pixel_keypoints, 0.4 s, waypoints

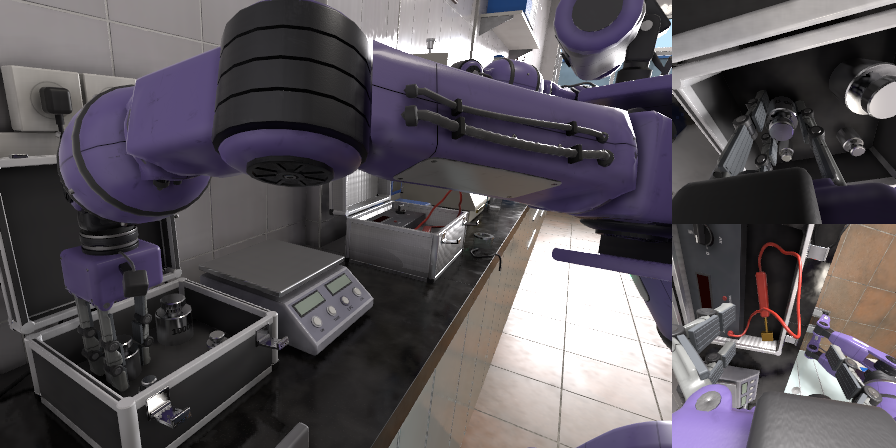R 305 -123 994, -3 96 27, 85 17 -50, 128. L -295 187 532, -4 96 27, 53 -21 82, 34. Camera 390, 4 -96 -27

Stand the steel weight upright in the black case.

R620358500 L280580500314679514263719485
